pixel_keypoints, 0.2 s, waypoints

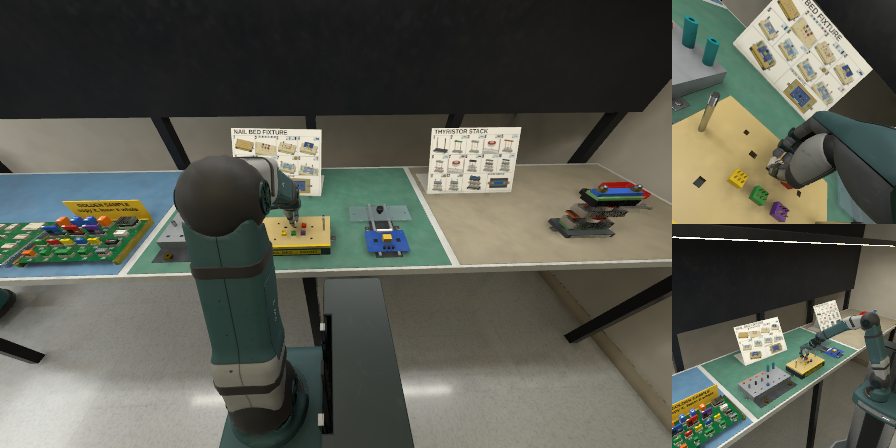R -161 -11 841, 0 73 68, -4 -68 73, 8, tips 16 35 124, 22 58 125, 5 59 125. Base. Head -92 43. Camera 648, 0 -73 -68

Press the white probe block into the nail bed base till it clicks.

R452455500456497505457492496t503519493i498487495m500492497
